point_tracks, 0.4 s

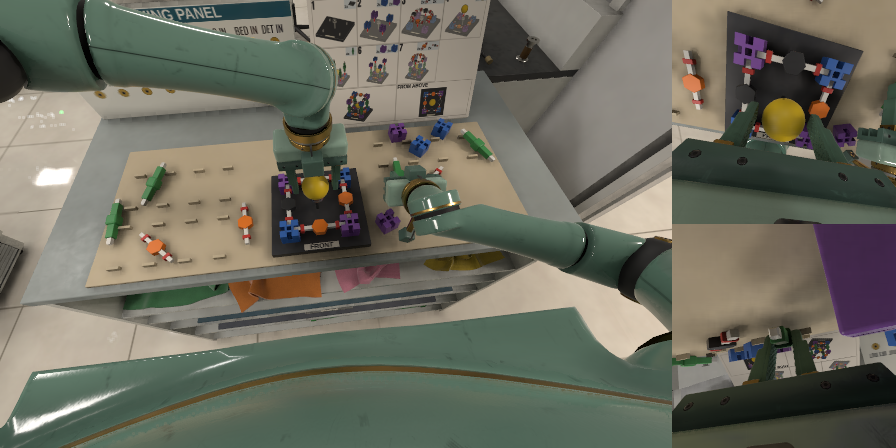R 147 -110 605, -6 -45 89, -100 7 -3, 21. L -40 -76 502, 0 47 88, 99 -12 6, 64. Base. Camera 1388, 0 -48 -88
0: (416.6, 193.3, 0.497)
1: (407.9, 174.7, 0.605)
2: (390.3, 175.8, 0.604)
10: (308.5, 135.0, 0.396)
11: (336.0, 180.9, 0.504)
12: (292.1, 185.7, 0.499)
base: (0.000, 0.000, 0.000)

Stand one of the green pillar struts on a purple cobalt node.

0: (417.7, 172.7, 0.444)
1: (402.6, 166.5, 0.559)
2: (393.1, 167.1, 0.558)
10: (271.9, 97.3, 0.357)
11: (303.0, 159.9, 0.460)
12: (270.2, 162.4, 0.458)
